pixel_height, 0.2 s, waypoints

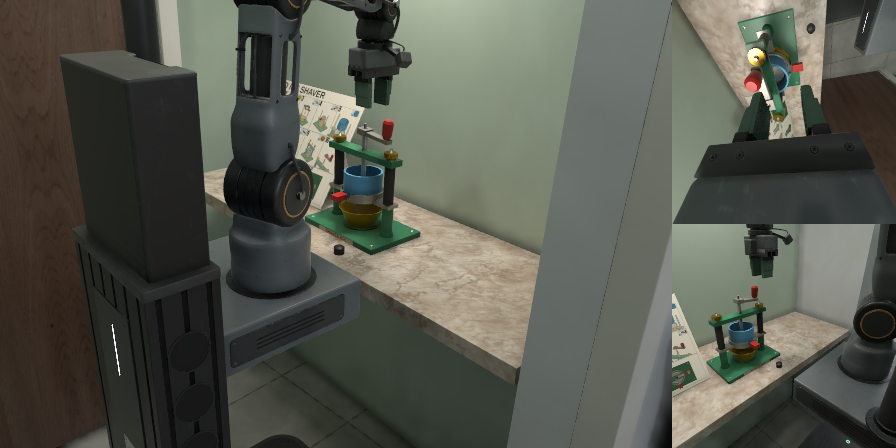R 81 262 1239, 0 100 0, -76 0 -64, 40. Base. Camera 591, 1 40 92, 100 -2 0

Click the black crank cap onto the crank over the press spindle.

R372099329500500500500 B452500500
